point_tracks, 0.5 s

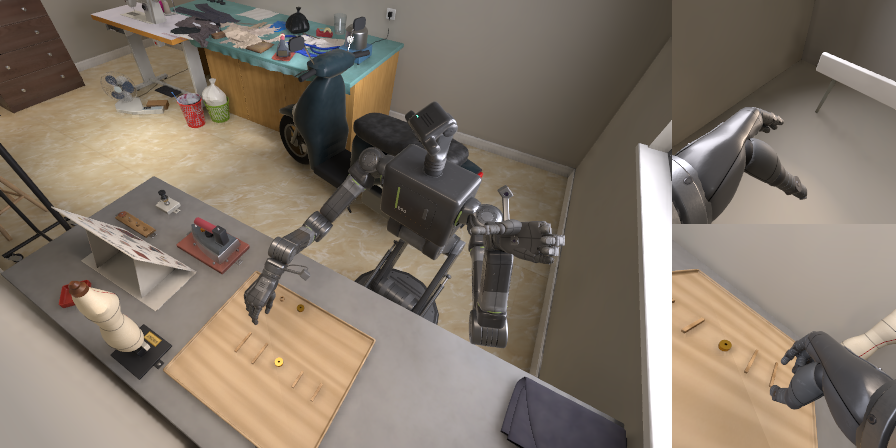R -235 290 1047, -16 81 56, -50 43 -76, 23, tips 15 20 124, 15 73 126, 6 43 75, -10 40 66, -22 39 59. L 301 14 575, -78 -1 -62, -62 -2 78, 96, tips 15 12 123, 21 -106 124, 4 -106 125, -13 -107 122, -28 -104 102. Base. Camera 1088, 3 -67 -74
0: (262.2, 288.2, 0.980)
1: (265.2, 310.6, 1.063)
2: (256.1, 319.2, 1.031)
3: (0.015, 0.020, 0.124)
4: (0.015, 0.073, 0.126)
5: (0.006, 0.043, 0.075)
6: (-0.010, 0.040, 0.066)
7: (-0.022, 0.039, 0.059)
10: (536.1, 231.0, 0.649)
11: (476.2, 230.0, 0.620)
12: (545.5, 232.7, 0.529)
13: (0.015, 0.012, 0.123)
14: (0.021, -0.106, 0.124)
15: (0.004, -0.106, 0.125)
16: (-0.013, -0.107, 0.122)
17: (-0.028, -0.104, 0.102)
base: (0.000, 0.000, 0.000)

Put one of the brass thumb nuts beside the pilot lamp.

0: (270.8, 333.5, 0.926)
1: (279.2, 345.6, 1.025)
2: (270.1, 357.2, 0.999)
3: (0.015, 0.021, 0.124)
5: (0.006, 0.044, 0.075)
7: (-0.021, 0.040, 0.059)
10: (536.3, 231.2, 0.649)
11: (476.4, 230.3, 0.620)
12: (545.7, 233.0, 0.529)
